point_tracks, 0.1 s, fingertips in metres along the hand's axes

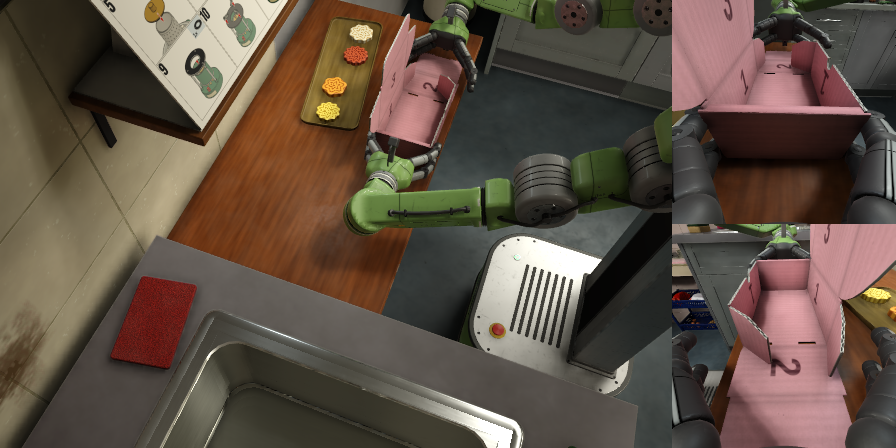R 225 -341 1360, -35 92 -20, -93 -31 19, 126, tips 18 -89 137, 18 89 137, -18 89 137, -18 -89 137. L 145 -169 1259, 35 -59 73, 93 31 -19, 122, tips 19 69 146, 18 -69 146, -18 -67 146, -18 67 146. Base. Camera 1831, 0 -53 -85
0: (448.5, 31.4, 1.384)
1: (463.1, 84.0, 1.346)
2: (402.3, 67.2, 1.373)
3 thumb: (0.018, -0.089, 0.137)
4 index: (0.018, 0.089, 0.137)
5 middle: (-0.018, 0.089, 0.137)
6 ring: (-0.018, -0.089, 0.137)
10: (387.0, 173.7, 1.171)
11: (434.9, 153.8, 1.245)
12: (371.8, 134.8, 1.273)
13 thumb: (0.019, 0.069, 0.146)
14 index: (0.018, -0.069, 0.146)
15 middle: (-0.018, -0.067, 0.146)
16 ring: (-0.018, 0.067, 0.146)
base: (0.000, 0.000, 0.000)

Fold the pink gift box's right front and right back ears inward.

0: (447.8, 32.7, 1.383)
1: (462.5, 85.3, 1.344)
2: (401.6, 68.4, 1.372)
3 thumb: (0.018, -0.090, 0.137)
5 middle: (-0.018, 0.089, 0.138)
6 ring: (-0.018, -0.090, 0.137)
10: (387.0, 173.8, 1.171)
11: (432.9, 153.2, 1.246)
12: (373.7, 135.4, 1.272)
13 thumb: (0.019, 0.069, 0.147)
14 index: (0.018, -0.053, 0.149)
15 middle: (-0.018, -0.053, 0.149)
16 ring: (-0.018, 0.053, 0.149)
